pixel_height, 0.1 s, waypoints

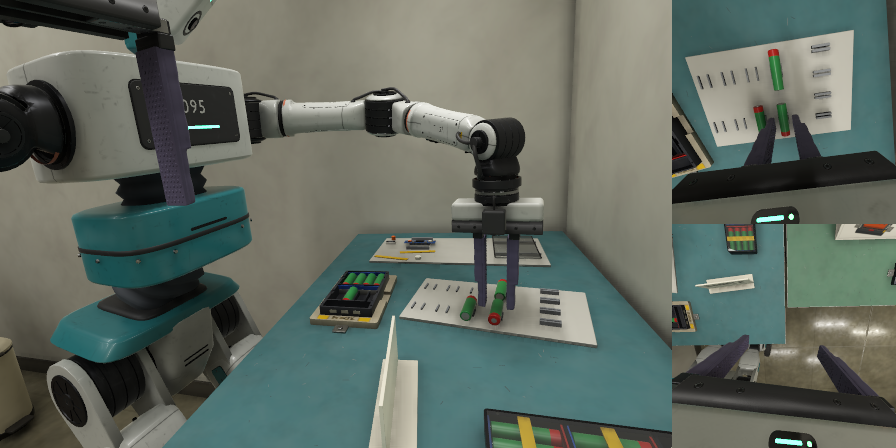R -166 31 247, 0 100 0, -46 0 -89, 128. L 238 290 577, 0 100 0, 88 0 -47, 31. Base. Camera 329, -2 23 97, 99 10 0

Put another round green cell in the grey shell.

R094207297 L496302030500500500500 B500500500
